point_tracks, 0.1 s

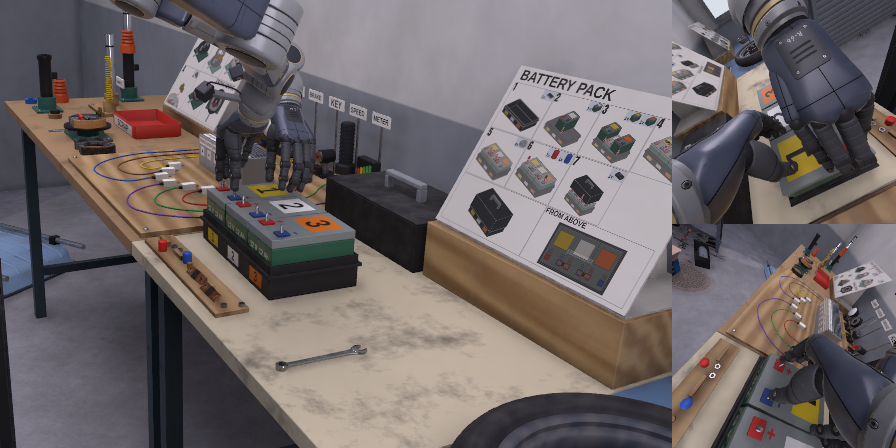R -195 -84 1453, -11 95 29, -46 -31 83, 54, tips 15 20 128, 20 84 129, 4 92 126, -12 99 123, -28 96 106. L -114 -88 1500, -24 95 20, -47 -30 83, 52, tips 16 -26 126, 20 -93 127, 4 -94 126, -13 -101 122, -28 -99 105. Base. Camera 534, 6 -94 -32
0: (232.7, 111.5, 1.418)
1: (235.3, 182.1, 1.422)
2: (221.2, 171.7, 1.484)
3: (0.015, 0.020, 0.128)
4: (0.020, 0.084, 0.129)
5: (0.004, 0.092, 0.126)
6: (-0.012, 0.099, 0.123)
7: (-0.028, 0.096, 0.106)
10: (289.2, 113.8, 1.475)
11: (266.8, 171.4, 1.530)
12: (282.3, 181.0, 1.470)
13: (0.016, -0.026, 0.126)
14: (0.020, -0.093, 0.127)
15: (0.004, -0.094, 0.126)
16: (-0.013, -0.101, 0.122)
17: (-0.028, -0.099, 0.105)
base: (0.000, 0.000, 0.000)

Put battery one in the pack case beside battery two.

0: (233.2, 116.2, 1.420)
1: (235.6, 186.2, 1.426)
2: (222.9, 177.0, 1.482)
3: (0.016, 0.025, 0.127)
4: (0.021, 0.085, 0.128)
5: (0.004, 0.089, 0.126)
6: (-0.012, 0.098, 0.122)
7: (-0.028, 0.098, 0.106)
10: (288.5, 118.1, 1.479)
11: (264.5, 174.5, 1.539)
12: (282.6, 186.0, 1.467)
13: (0.015, -0.004, 0.124)
14: (0.021, -0.091, 0.126)
15: (0.004, -0.090, 0.125)
16: (-0.013, -0.090, 0.121)
17: (-0.027, -0.092, 0.108)
